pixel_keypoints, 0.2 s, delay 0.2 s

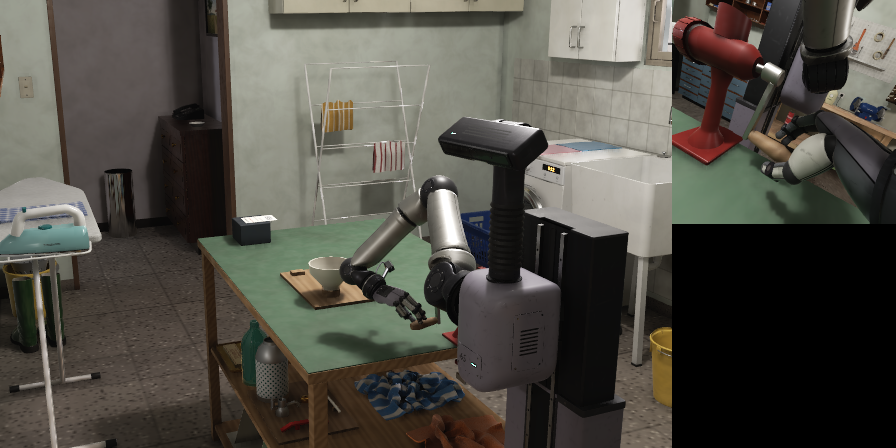R 195 229 1930, 63 77 8, 33 -17 -93, 35, tips 12 15 105, 20 62 105, 6 63 105, -8 34 54. Base. Camera 784, -1 -97 -26

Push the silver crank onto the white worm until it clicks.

R540567499565625500576622497t500498500i500503500m500503500r500500501 B500500500
